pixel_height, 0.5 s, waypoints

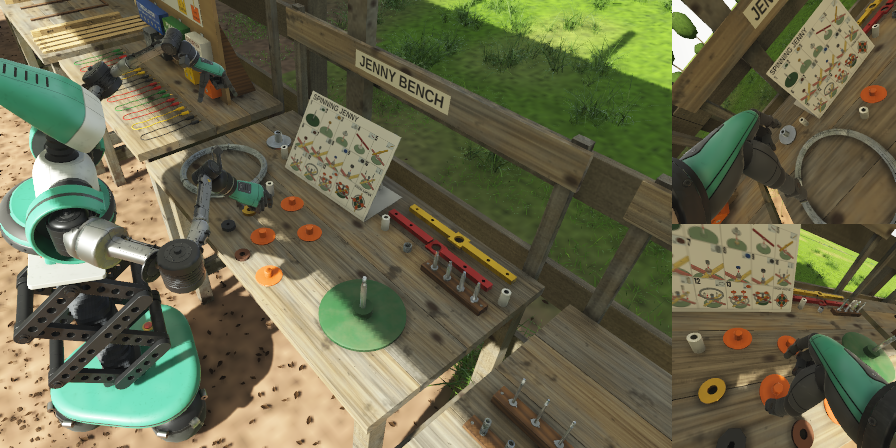R -244 963 1146, 1 95 30, 100 -3 6, 48, tips 15 3 124, 15 90 125, 6 43 74, -10 40 66, -21 39 60. L -394 778 1496, 1 100 1, -94 1 -35, 72, tips 15 12 123, 15 -106 124, 6 -44 74, -10 -40 67, -21 -39 60. Base. Camera 1081, 0 67 74, 100 0 0

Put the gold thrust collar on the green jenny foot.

R247202052513519502501t500500500i500500500m500500499r500500499l500500499 L213082292500502499501t500500500i500500500m500500500r500500500l500500500
